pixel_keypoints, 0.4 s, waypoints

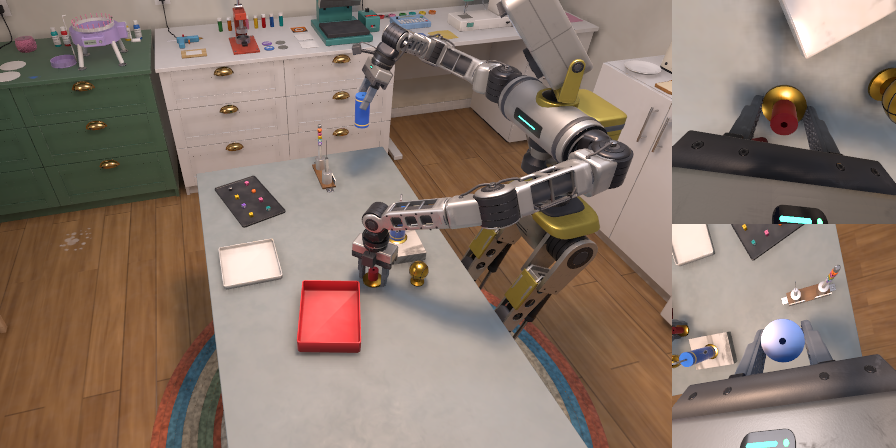R 79 -371 1511, -43 76 50, -23 -62 75, 44. L 100 144 1353, 0 77 64, 88 31 -37, 54. Base. Camera 1787, 0 -77 -64

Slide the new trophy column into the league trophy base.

R543263500528322503522311498 L538529500553588496519568504 B500500500
